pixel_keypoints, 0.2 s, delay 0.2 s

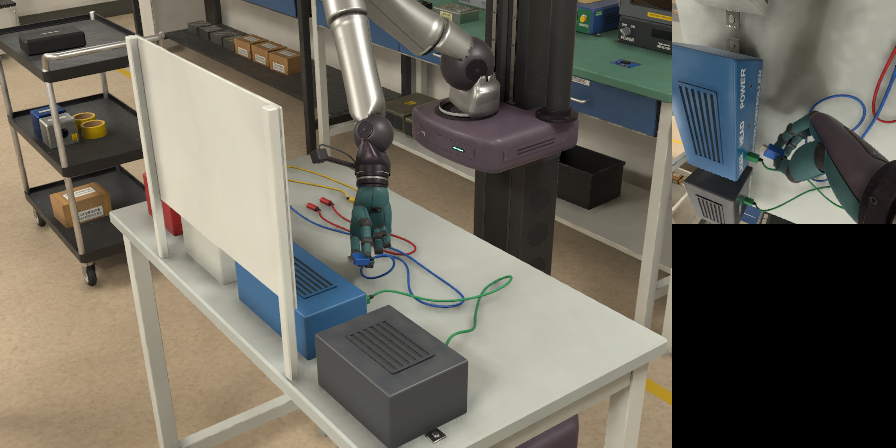R 53 57 1555, 6 69 -72, -12 72 68, 6, tips 15 35 124, 24 57 125, 5 55 125, -10 43 56, -22 42 51. Base. Camera 825, -5 -89 -45

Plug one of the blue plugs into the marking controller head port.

R517482502527545504525556501t503519493i498490496m500492496r500500500l500500500 B500500500
